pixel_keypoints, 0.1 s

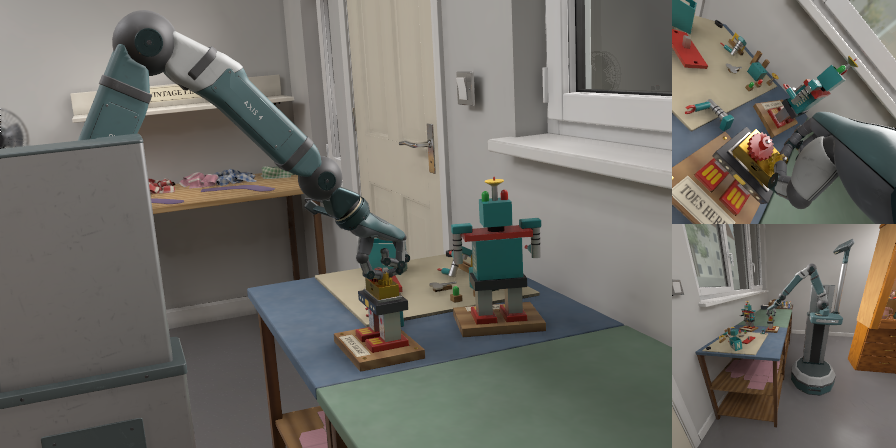R 93 103 1409, 10 98 19, 92 -16 34, 2, tips 18 34 106, 19 57 108, 6 45 63. Base. Camera 557, -8 -97 -22

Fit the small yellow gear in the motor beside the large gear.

R544488500545584501554582499t500499500i500501500m500500500 B500500500
